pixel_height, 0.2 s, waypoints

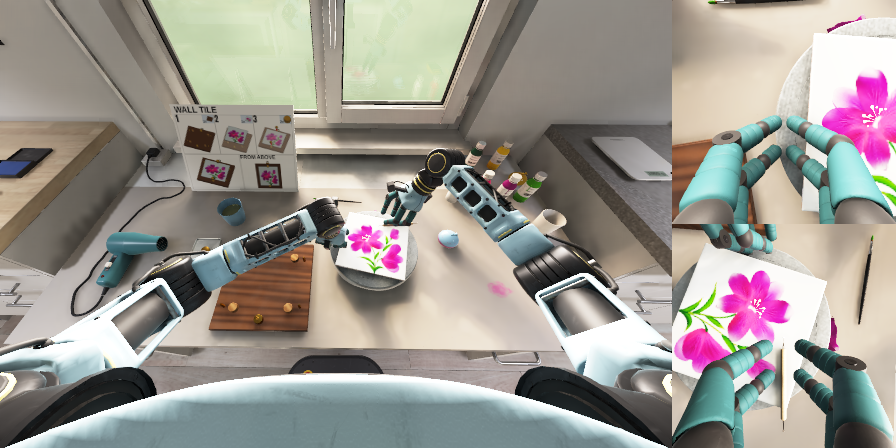R 168 552 412, -40 92 -3, -9 0 100, 22, tips 19 -19 131, 19 19 131, -19 18 131, -19 -18 131. L -8 592 357, 7 94 33, 98 -1 -18, 4, tips 19 10 131, 19 -10 131, -19 -10 131, -19 10 131. Base. Head 0 55. Camera 653, 0 82 57, 100 0 0

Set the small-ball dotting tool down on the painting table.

R405215097499500509499t500501500i500501500m500501501r500501500 L332239057500500501499t500500499i500500500m500500500r500509503 B500500500 E501500
